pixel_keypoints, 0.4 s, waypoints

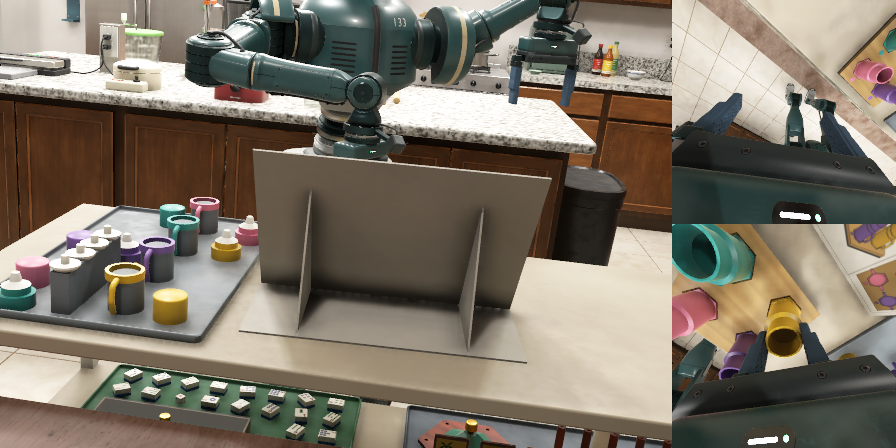R 36 -31 1395, -9 95 29, -59 19 -78, 43. L 414 -254 1571, -8 95 29, -95 1 -30, 110. Base. Camera 494, 8 -95 -29

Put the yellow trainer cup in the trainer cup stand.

R524385502530476506505488498 B500500500
